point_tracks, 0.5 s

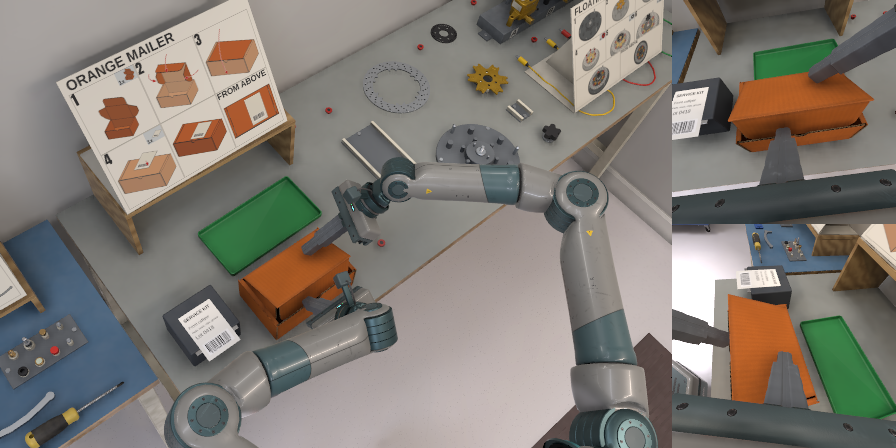R -57 53 1411, -70 54 47, -34 -83 45, 0. L -54 167 1372, -47 -5 88, 77 -51 38, 0. Base. Camera 1360, 9 -51 -86
0: (348.0, 217.0, 1.354)
1: (310.0, 251.4, 1.406)
2: (307.1, 243.6, 1.415)
10: (336.4, 312.8, 1.266)
11: (312.9, 300.3, 1.376)
12: (305.4, 305.7, 1.368)
base: (0.000, 0.000, 0.000)

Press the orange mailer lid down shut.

0: (348.5, 219.9, 1.360)
1: (310.9, 254.2, 1.412)
2: (308.0, 246.4, 1.421)
10: (338.5, 327.2, 1.240)
11: (316.3, 311.6, 1.352)
12: (302.2, 319.4, 1.336)
